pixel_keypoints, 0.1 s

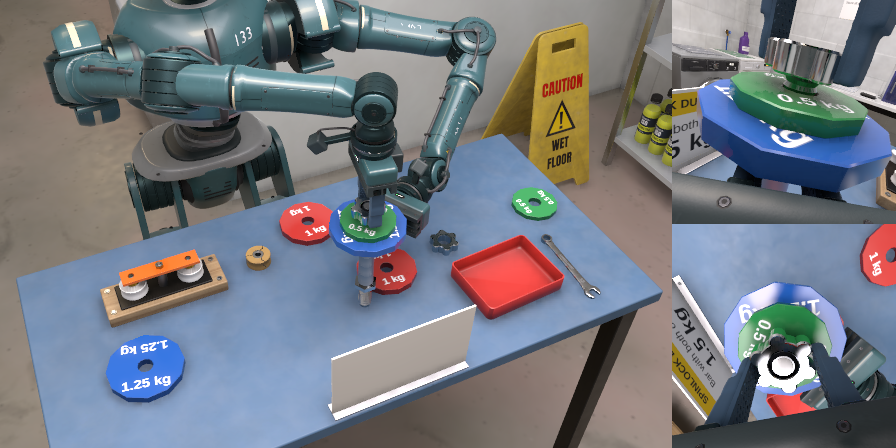R 55 -27 1207, -1 72 69, -24 -67 70, 52. L 50 30 1255, -58 58 -58, -82 -41 41, 27. Base. Camera 1056, 0 -72 -69

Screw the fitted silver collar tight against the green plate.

R536387500541501494526449504 L566465500522519497535531503
